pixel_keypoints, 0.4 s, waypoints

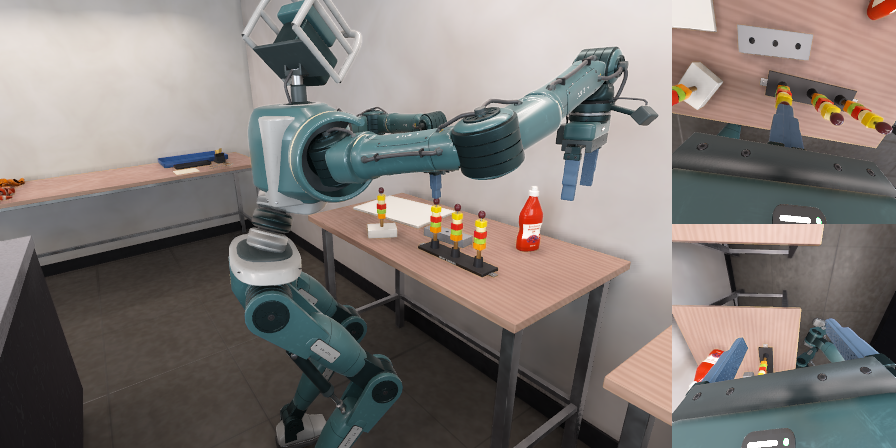R 456 -71 743, 5 94 34, -69 28 -66, 110. L 300 -90 1180, 14 92 38, 52 25 -82, 0. Base. Camera 518, -6 -94 -34

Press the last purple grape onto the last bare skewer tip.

R750345501 L596388490600449492595447492 B500500500
